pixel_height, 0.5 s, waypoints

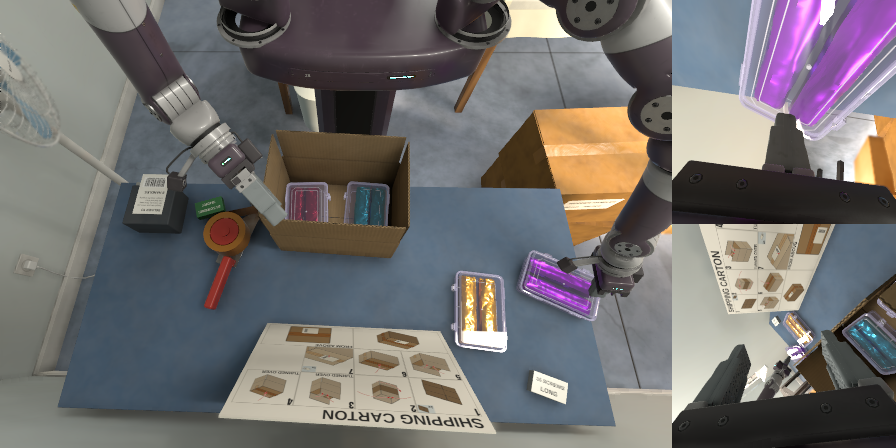R -116 501 210, 59 59 -55, -28 79 55, 81. L 591 762 107, 29 90 -32, 27 25 93, 0. Base. Camera 825, -2 94 34, 100 2 0

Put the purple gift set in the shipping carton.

R272208324 L591270061492468508500 B500500500
